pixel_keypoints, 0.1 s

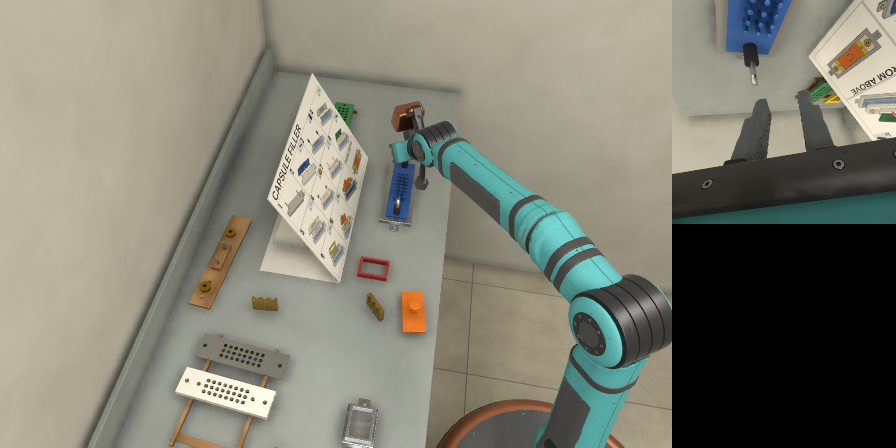R 165 -184 1537, -24 -5 97, -94 25 -22, 28. Base. Camera 1185, 1 -64 -77

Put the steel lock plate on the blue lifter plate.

R573406464564406466546413466 B500500500
